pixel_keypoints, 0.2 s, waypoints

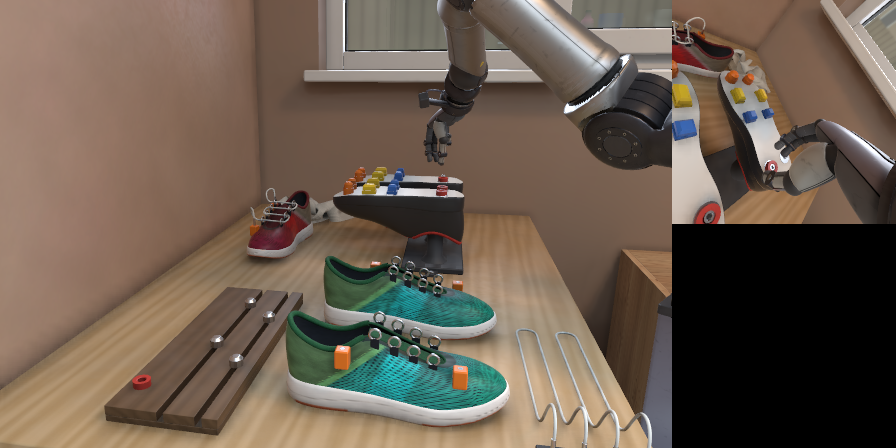R 209 -137 1153, 0 96 27, -20 -27 94, 29, tips 12 18 105, 20 60 105, 5 60 105, -8 34 55. Base. Camera 382, 0 -96 -27

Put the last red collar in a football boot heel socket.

R582298442587395441573389446t500500499i500500500r500500499 B500500500
